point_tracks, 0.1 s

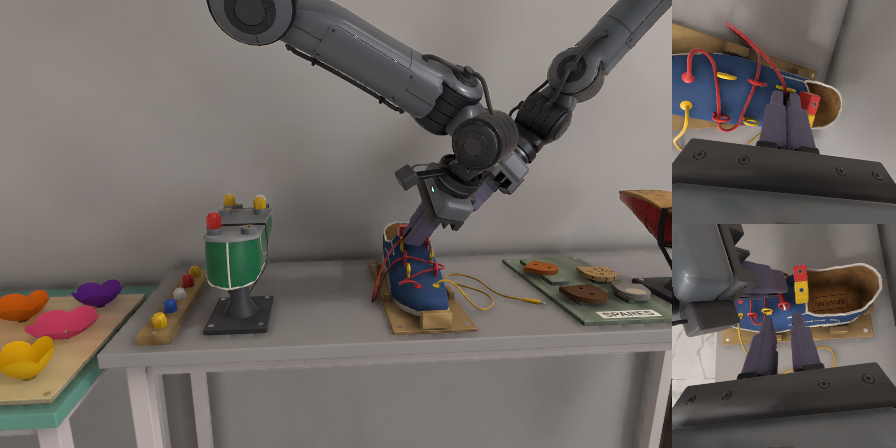R 205 -22 759, -67 74 8, -15 -23 96, 20. L 131 19 749, -34 64 69, -11 -76 64, 5. Base. Camera 311, -2 -97 -24
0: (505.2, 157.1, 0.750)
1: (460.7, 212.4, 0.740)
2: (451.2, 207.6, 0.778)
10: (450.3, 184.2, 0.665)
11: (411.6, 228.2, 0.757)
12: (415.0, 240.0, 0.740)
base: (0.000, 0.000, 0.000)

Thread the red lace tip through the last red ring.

0: (500.4, 162.8, 0.753)
1: (456.4, 218.4, 0.746)
2: (448.4, 214.1, 0.777)
10: (448.9, 184.9, 0.665)
11: (414.2, 230.9, 0.757)
12: (417.2, 240.1, 0.744)
